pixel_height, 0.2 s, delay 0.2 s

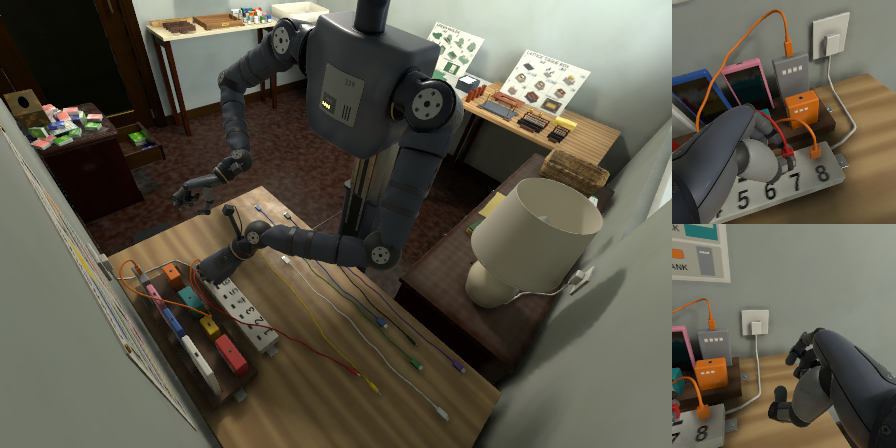R -351 714 674, -18 75 -63, -92 -35 -15, 18, tips 16 24 107, 17 70 107, 6 44 74, -10 40 66, -21 39 59. L -271 787 526, -35 89 28, 68 4 74, 0, tips 15 -36 125, 16 -55 126, 7 -45 63, -10 -43 56, -22 -42 51. Base. Camera 856, 9 72 69, 99 -12 0

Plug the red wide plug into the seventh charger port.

R189213142500500500499t500500500i500500500m500500500r500500500l500500500 L208273060498500505500t501488496i502513495m500500500r500501500l501501500 B500500500
